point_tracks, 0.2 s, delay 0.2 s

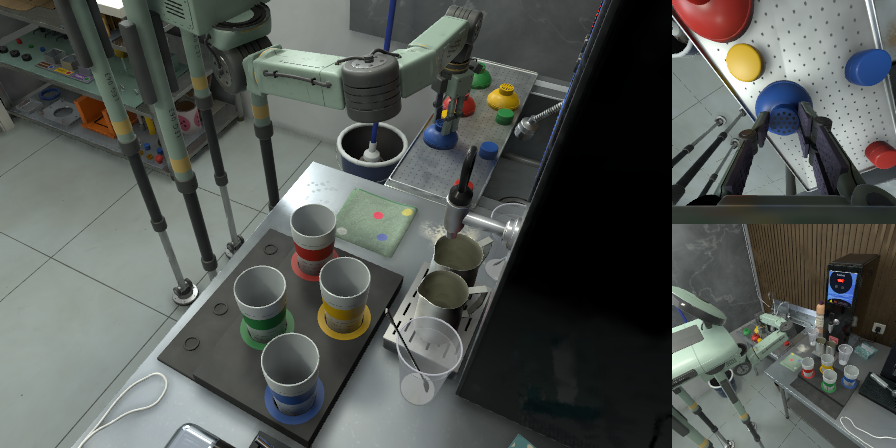R 267 -254 1243, 0 68 73, 53 62 -58, 36. Base. Camera 1578, 0 -68 -73
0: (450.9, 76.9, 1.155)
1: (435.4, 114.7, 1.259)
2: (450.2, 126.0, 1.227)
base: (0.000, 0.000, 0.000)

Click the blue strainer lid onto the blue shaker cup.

0: (451.8, 71.1, 1.142)
1: (440.8, 113.4, 1.236)
2: (446.1, 117.4, 1.224)
